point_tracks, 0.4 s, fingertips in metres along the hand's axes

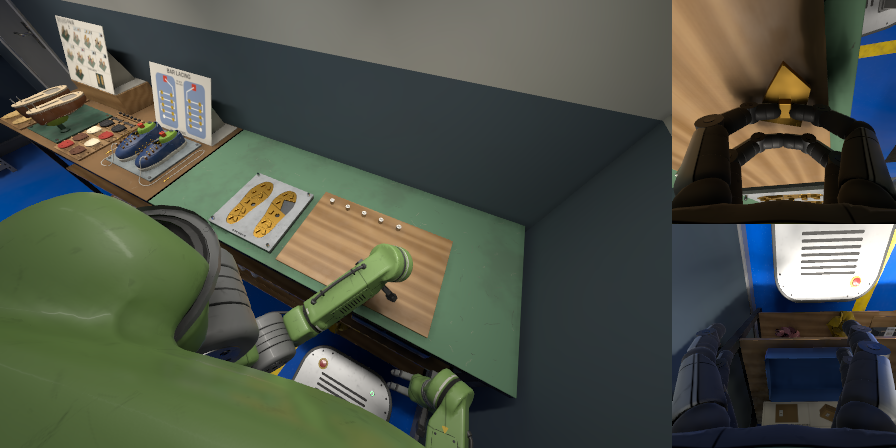R 240 507 681, 0 58 81, -89 -37 26, 126, tips 18 -74 147, 18 74 147, -18 74 147, -18 -74 147. L 71 186 720, -19 40 90, -72 56 -40, 7, tips 18 12 130, 18 -11 130, -18 -6 129, -18 5 129. Base. Head 27 54. Camera 1535, 0 -58 -81
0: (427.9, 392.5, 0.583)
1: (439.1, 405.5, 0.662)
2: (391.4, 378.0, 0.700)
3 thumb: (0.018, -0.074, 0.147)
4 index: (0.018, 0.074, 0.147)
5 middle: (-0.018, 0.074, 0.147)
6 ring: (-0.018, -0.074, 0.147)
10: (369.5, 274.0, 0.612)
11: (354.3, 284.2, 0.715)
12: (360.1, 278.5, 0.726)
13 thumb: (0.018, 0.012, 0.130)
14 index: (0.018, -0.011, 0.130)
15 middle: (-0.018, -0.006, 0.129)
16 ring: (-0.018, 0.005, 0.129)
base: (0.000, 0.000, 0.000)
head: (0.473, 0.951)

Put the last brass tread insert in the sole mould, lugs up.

0: (427.9, 392.4, 0.583)
1: (439.1, 405.5, 0.662)
2: (391.4, 377.9, 0.700)
10: (369.1, 270.8, 0.600)
11: (354.5, 280.8, 0.704)
12: (358.9, 276.6, 0.712)
13 thumb: (0.018, 0.001, 0.123)
14 index: (0.018, 0.007, 0.120)
15 middle: (-0.018, 0.009, 0.119)
16 ring: (-0.018, -0.010, 0.120)
